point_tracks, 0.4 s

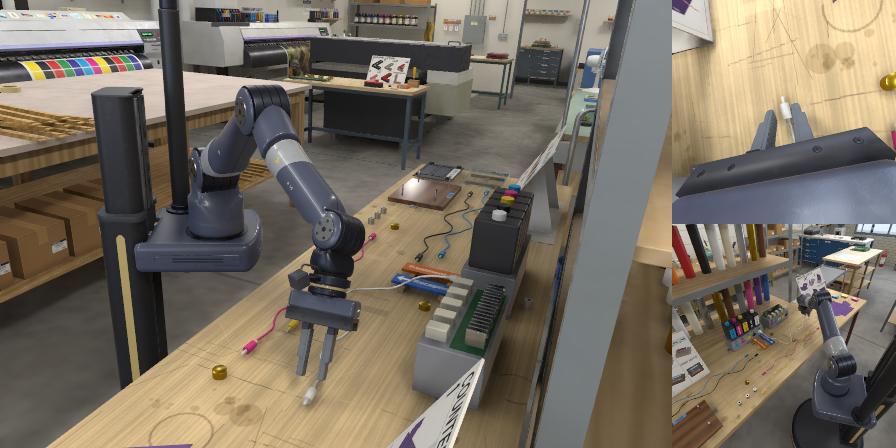R -38 234 864, -19 97 -12, -95 -15 29, 24. Base. Camera 585, 4 -93 -37
0: (325.6, 294.8, 0.879)
1: (324.2, 372.2, 0.858)
2: (298.4, 366.0, 0.871)
base: (0.000, 0.000, 0.000)

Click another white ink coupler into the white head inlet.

0: (326.1, 307.9, 0.886)
1: (324.3, 385.1, 0.865)
2: (298.8, 378.6, 0.878)
